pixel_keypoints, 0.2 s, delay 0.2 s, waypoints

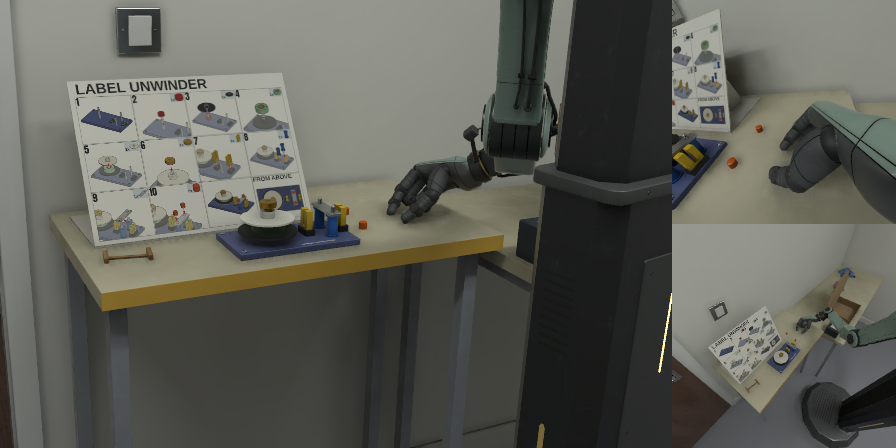R 128 -25 1735, -67 74 -11, -45 -29 85, 19, tips 20 28 149, 21 80 150, 8 52 89, -14 49 80. Base. Camera 1372, 4 -95 -31

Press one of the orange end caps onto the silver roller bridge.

R604404497568473499559466496t498501500i500500500m500500500r500500500 B500500501
